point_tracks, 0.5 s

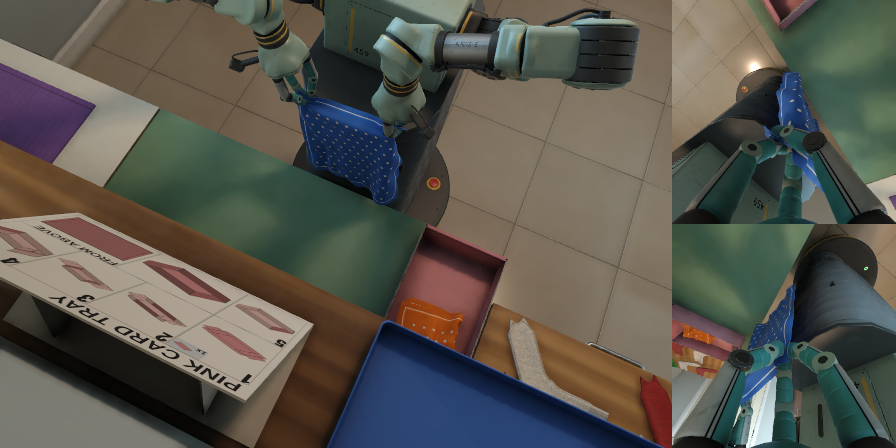R -67 -256 1133, 28 50 82, 42 -83 36, 0, tips 0 -8 148, 4 5 148, -5 4 148. L 115 -177 1105, 4 42 91, -51 79 -34, 13, tips 0 -10 141, -19 -7 137, -6 14 142. Base. Camera 1191, 3 -39 -92
0: (279.5, 49.4, 1.035)
1: (299.1, 98.4, 1.130)
2: (303.6, 90.9, 1.137)
3: (0.000, -0.008, 0.148)
4: (0.004, 0.005, 0.148)
5: (-0.005, 0.004, 0.148)
10: (398.2, 93.5, 0.996)
11: (390.2, 138.3, 1.099)
12: (398.4, 125.7, 1.111)
13: (0.000, -0.010, 0.141)
14: (-0.019, -0.007, 0.137)
15: (-0.006, 0.014, 0.142)
base: (0.000, 0.000, 0.000)

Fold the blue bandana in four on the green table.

0: (280.5, 60.2, 1.061)
1: (294.8, 114.7, 1.149)
2: (308.2, 91.8, 1.171)
3: (0.000, 0.021, 0.128)
4: (-0.028, -0.017, 0.117)
5: (0.028, -0.016, 0.117)
10: (396.7, 103.6, 1.021)
11: (382.7, 149.3, 1.123)
12: (403.1, 131.7, 1.138)
13: (0.000, -0.022, 0.130)
14: (-0.026, 0.015, 0.122)
15: (0.025, 0.015, 0.120)
